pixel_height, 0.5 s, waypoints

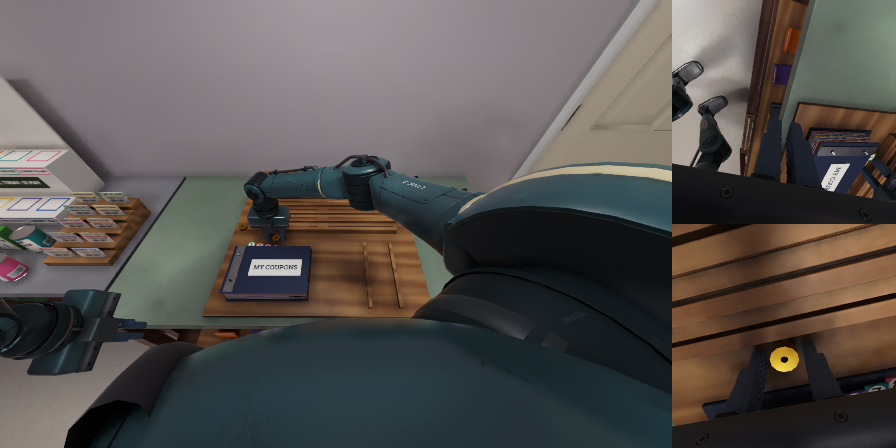R -193 585 454, 0 100 0, 100 0 0, 35. L -378 457 133, 9 96 27, 0 -27 96, 7. Base. Head -35 49. Camera 609, 0 75 66, 100 0 0

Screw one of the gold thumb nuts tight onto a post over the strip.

R275236025500500500480 L134329153500500500501 B500500500
